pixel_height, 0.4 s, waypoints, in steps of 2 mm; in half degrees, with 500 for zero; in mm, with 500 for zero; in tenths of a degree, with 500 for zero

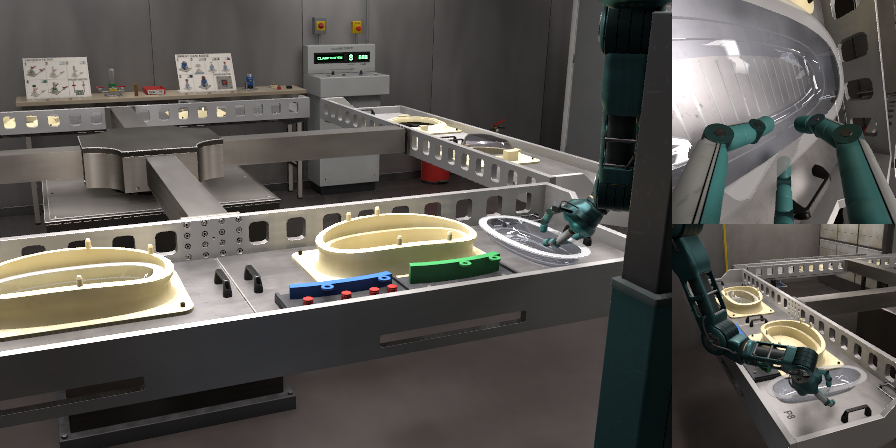R 550 584 1825, -48 63 60, 43 -43 79, 43, tips 0 -22 153, 19 11 153, -40 23 152. Base. Camera 1523, 0 29 96, 100 0 0

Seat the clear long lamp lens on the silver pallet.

R549235469500500500479t500513500i492495501m508496503 B500500500
